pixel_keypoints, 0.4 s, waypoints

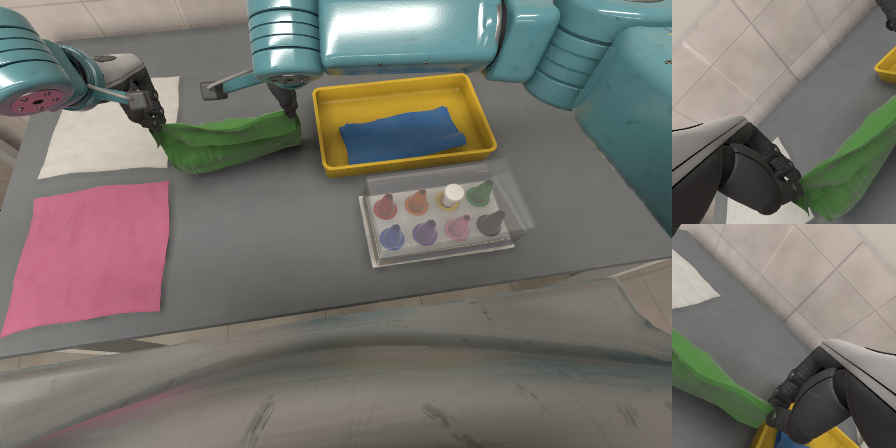R -76 -192 516, -1 37 93, -14 -92 37, 0, tips 13 32 123, 20 43 123, 7 47 123. L -282 -164 504, 0 37 93, 10 92 -37, 0, tips 16 -35 124, 22 -47 125, 4 -44 124. Base. Head -9 66. Camera 545, 0 -41 -91

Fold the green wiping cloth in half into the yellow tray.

R434162389449293415448278416t505528489i498483490m498493496 L242185388303315414304299415t503469486i496521489m501507496 B500500500 E500500
